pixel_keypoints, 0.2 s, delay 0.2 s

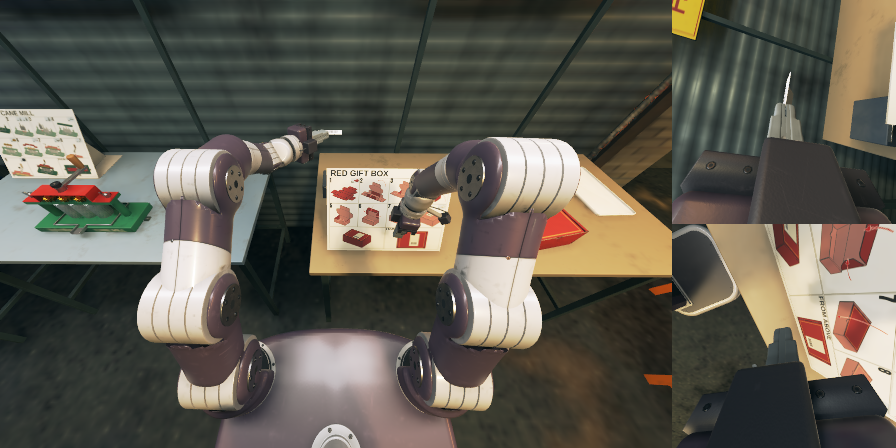R 198 30 711, -6 55 83, 16 -82 55, 0. L -41 -278 697, 61 -51 60, 1 77 64, 0. Base. Head 0 51. Camera 724, 0 -62 -78

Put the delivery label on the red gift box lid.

R574479500561517500561509500 L459383500486368496486363504 B491440508
